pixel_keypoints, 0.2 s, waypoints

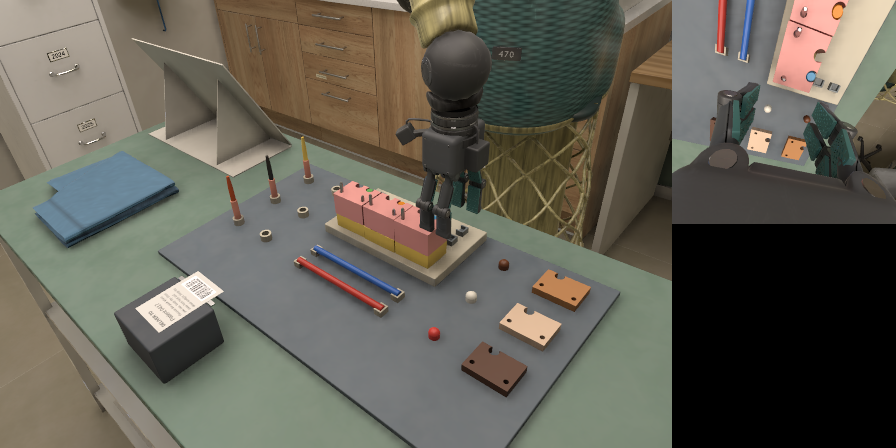R 178 -18 808, 10 80 59, 69 -48 54, 70. Base. Camera 618, -10 -81 -58

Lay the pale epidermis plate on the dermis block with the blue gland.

R642415471622540472654496474 B500500500
